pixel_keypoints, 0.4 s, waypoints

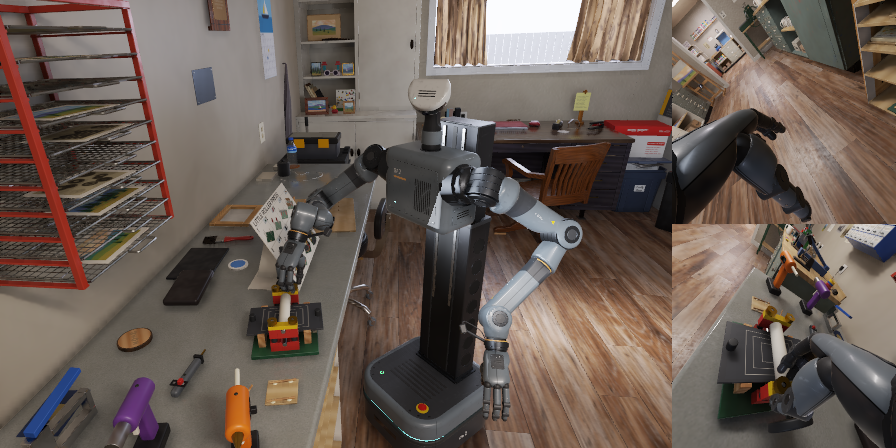R -130 189 1309, 4 91 42, -47 39 -79, 31, tips 16 23 123, 26 71 124, 6 71 124, -13 40 67. L 423 485 1168, 4 91 41, 18 -41 89, 96, tips 17 13 122, 29 -106 123, 6 -107 125, -18 -107 121. Base. Camera 1568, -4 -91 -41

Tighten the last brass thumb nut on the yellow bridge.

R454537500459582498455594500t500500500i500500500m500500500r500500500 L654707500 B500500500
